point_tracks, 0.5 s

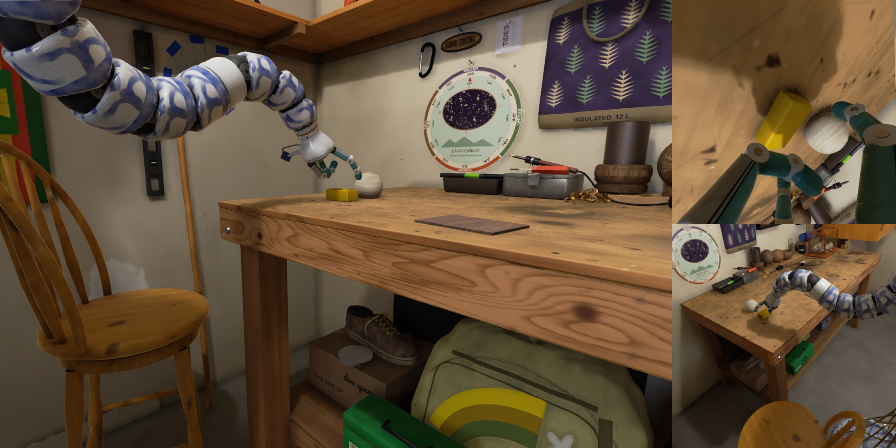R -4 -113 986, 42 73 54, 58 -67 46, 91, tips 0 27 99, 58 33 147, -58 33 147. Camera 1057, 0 -99 -17
0: (313.7, 143.3, 0.921)
1: (321.2, 194.1, 0.961)
2: (345.3, 168.5, 1.011)
3: (0.000, 0.027, 0.099)
4: (0.058, 0.033, 0.147)
5: (-0.058, 0.033, 0.147)

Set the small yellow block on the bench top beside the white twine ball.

0: (314.4, 158.1, 0.926)
1: (321.3, 208.3, 0.964)
2: (345.3, 182.4, 1.018)
4: (0.058, 0.034, 0.147)
